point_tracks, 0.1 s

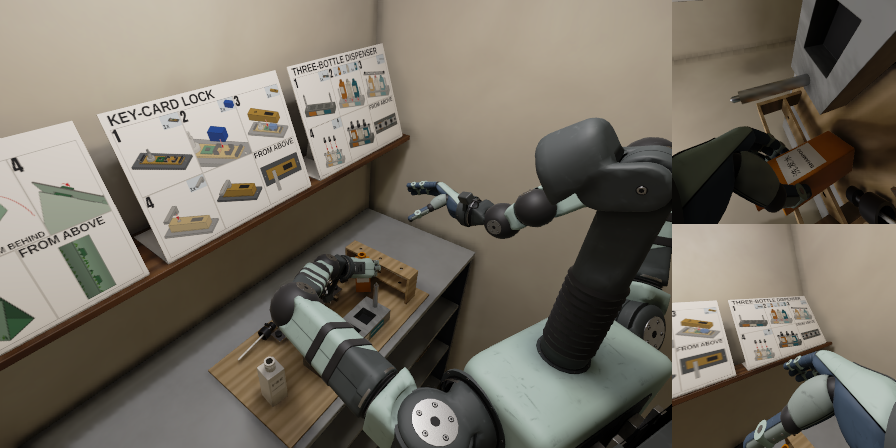R 172 -51 883, -90 20 38, 10 -75 65, 81, tips 13 -10 103, 18 89 104, 3 90 105, -11 90 102. L 80 138 1158, 5 7 100, -100 -2 5, 39, tips 14 -13 105, 17 -65 105, 3 -64 105, -11 -64 102. Base. Camera 866, -1 -83 -56
0: (465.4, 188.0, 0.837)
1: (411.4, 217.0, 0.850)
2: (410.4, 185.3, 0.916)
3: (0.013, -0.010, 0.103)
4: (0.018, 0.089, 0.104)
5: (0.003, 0.090, 0.105)
6: (-0.011, 0.090, 0.102)
10: (362.6, 271.6, 1.039)
11: (352.0, 269.3, 1.160)
12: (371.9, 269.7, 1.157)
13: (0.014, -0.013, 0.105)
14: (0.017, -0.065, 0.105)
15: (0.003, -0.064, 0.105)
16: (-0.011, -0.064, 0.102)
base: (0.000, 0.000, 0.000)

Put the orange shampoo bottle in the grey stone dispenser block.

0: (465.6, 188.1, 0.837)
1: (411.6, 217.1, 0.849)
2: (410.5, 185.3, 0.915)
10: (367.1, 261.7, 1.009)
11: (356.6, 261.0, 1.129)
12: (371.9, 261.0, 1.128)
13: (0.015, -0.044, 0.095)
14: (0.017, -0.046, 0.100)
15: (0.003, -0.054, 0.102)
16: (-0.010, -0.060, 0.101)
